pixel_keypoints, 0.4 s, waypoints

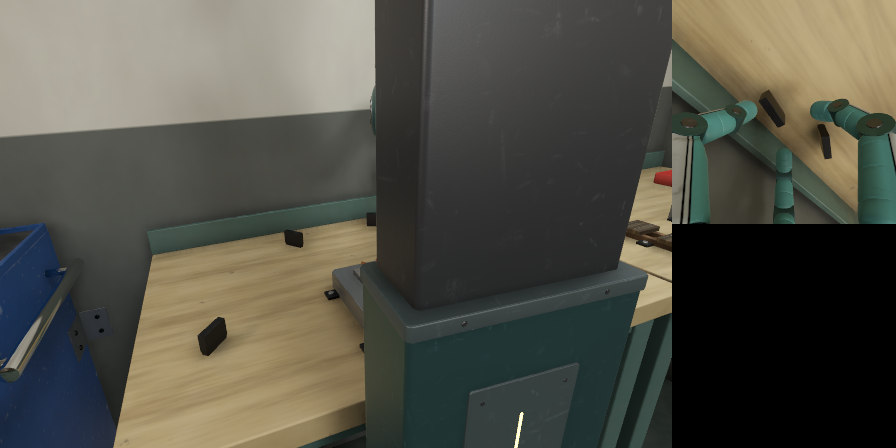R 190 -93 1010, 4 93 36, -75 27 -61, 60, tips 0 -39 152, 33 19 152, -33 19 152. Base. Camera 366, -5 -93 -36

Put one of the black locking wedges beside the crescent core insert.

R570407517579466518558478513t500500500i499499500m500500500
